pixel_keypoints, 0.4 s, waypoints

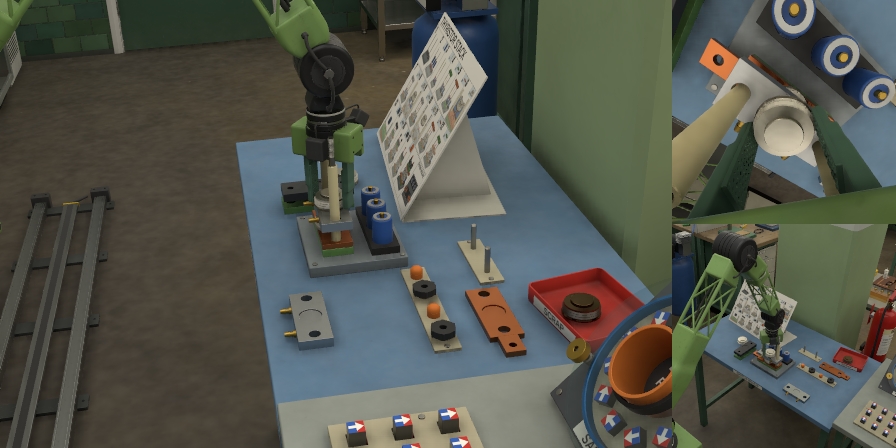R -9 -38 1595, 5 89 46, 88 18 -44, 55. Base. Camera 793, -5 -89 -46

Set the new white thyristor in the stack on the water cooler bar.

R490368500472459502516473498 B500500500
